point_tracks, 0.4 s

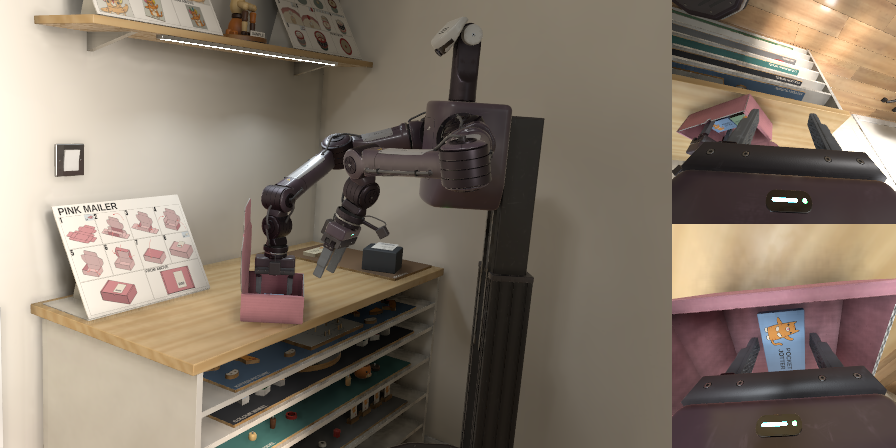R -176 208 1901, -6 98 18, 100 5 6, 72. L -25 108 1595, -40 88 24, -37 8 -92, 70. Base. Camera 569, 7 -98 -18
0: (274.6, 255.4, 1.879)
1: (256.2, 296.0, 1.898)
2: (289.0, 297.4, 1.904)
10: (345.0, 223.6, 1.567)
11: (316.9, 271.1, 1.553)
12: (331.7, 265.8, 1.637)
base: (0.000, 0.000, 0.000)

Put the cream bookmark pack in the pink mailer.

0: (275.4, 235.0, 1.865)
1: (256.9, 276.1, 1.884)
2: (289.9, 277.6, 1.890)
10: (345.1, 223.7, 1.566)
11: (316.9, 271.2, 1.553)
12: (331.7, 265.9, 1.636)
